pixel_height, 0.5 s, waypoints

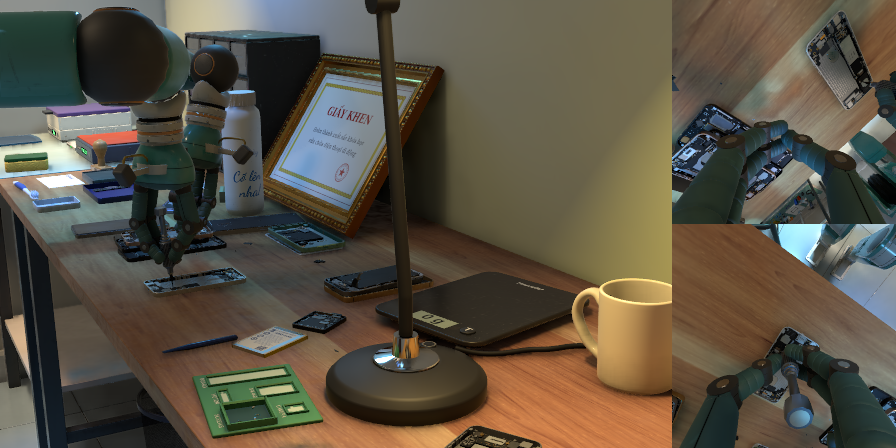R -230 334 1189, 1 100 0, -88 0 48, 3, tips 0 -9 145, 12 9 146, -12 13 145. L -232 335 1341, -20 95 -23, -33 -29 -90, 0, tips 0 6 145, 12 -4 146, -12 -3 146. Base. Camera 391, -1 25 97, 100 2 0

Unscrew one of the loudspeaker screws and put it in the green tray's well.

R168247062500500500497t500514494i500495498m500482492 L185223056499500500500t500498499i500502499m500502500 B501500500
